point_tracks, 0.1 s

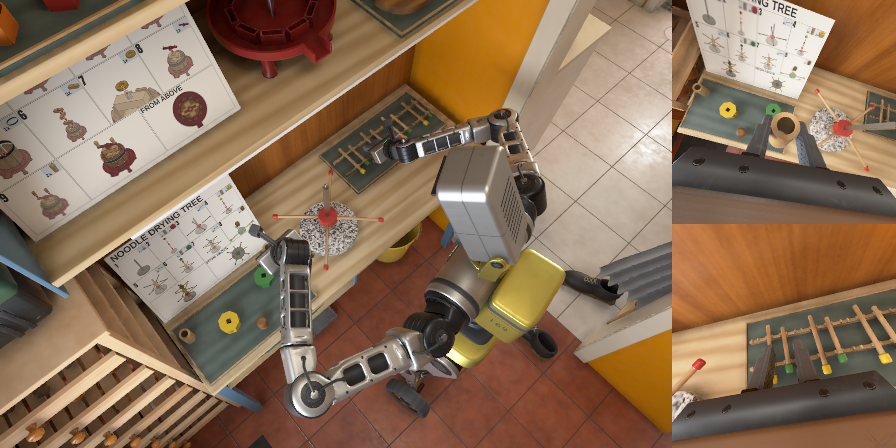R 117 -270 1629, -49 -23 84, 76 -59 28, 26. L -168 66 1215, -38 1 93, 70 -65 29, 33. Base. Camera 1471, -2 -44 -90
0: (389.5, 147.8, 1.528)
1: (364.2, 148.1, 1.622)
2: (373.9, 140.8, 1.635)
10: (282.2, 250.8, 1.104)
11: (277.0, 242.0, 1.223)
12: (261.7, 255.6, 1.207)
base: (0.000, 0.000, 0.000)

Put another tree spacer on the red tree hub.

0: (389.5, 147.8, 1.527)
1: (364.2, 148.1, 1.622)
2: (373.9, 140.9, 1.635)
10: (288.9, 241.8, 1.098)
11: (282.9, 230.8, 1.213)
12: (275.6, 234.8, 1.209)
